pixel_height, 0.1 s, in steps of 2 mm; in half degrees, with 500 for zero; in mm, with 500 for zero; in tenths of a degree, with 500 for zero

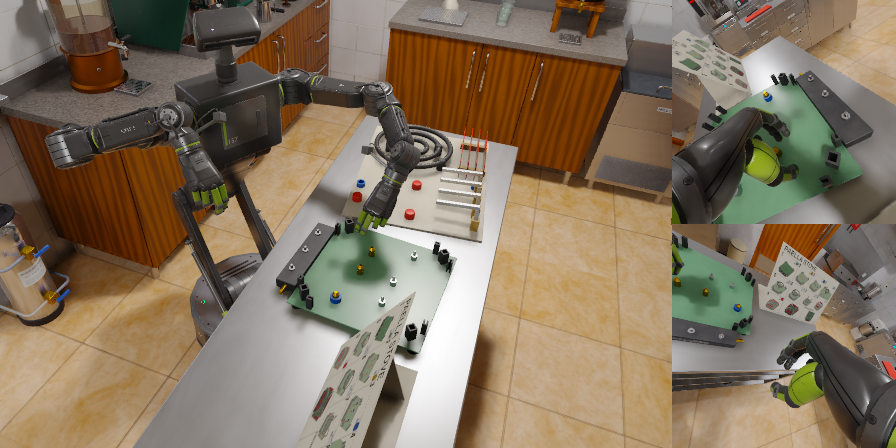R -272 783 970, 0 100 0, 63 0 -78, 28, tips 16 25 124, 24 69 125, 7 69 125, -10 41 66, -22 39 60. L 112 946 1098, -20 97 10, 43 0 90, 45, tips 14 -17 125, 24 -76 126, 6 -76 125, -10 -40 66, -22 -39 59. Base. Camera 1948, 2 65 76, 100 -3 0

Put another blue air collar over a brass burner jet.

R213203583500500500499t500500500i500500500m500501500r500500500l500500500 L365213506499510498501t500500500i500500500r500500499l500500500 B500500500
